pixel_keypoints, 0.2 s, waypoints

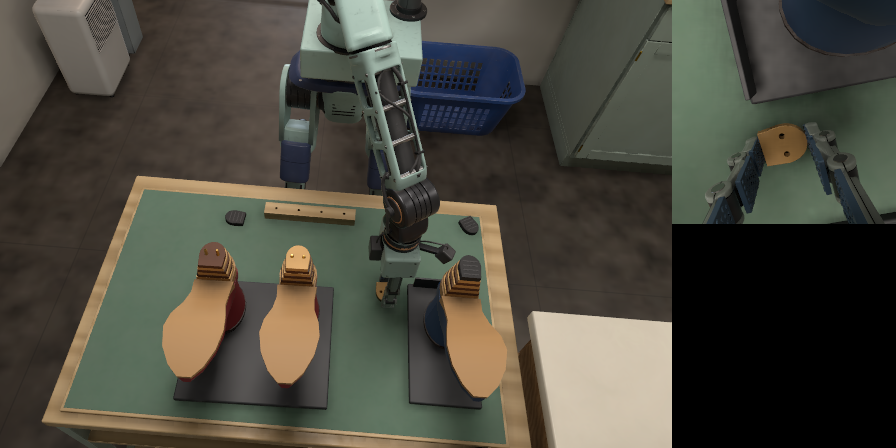R 103 128 1017, -5 58 81, 1 81 -58, 43. Base. Camera 932, 5 -58 -82

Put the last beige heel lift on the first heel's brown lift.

R559545497549575493551610500 B500500500
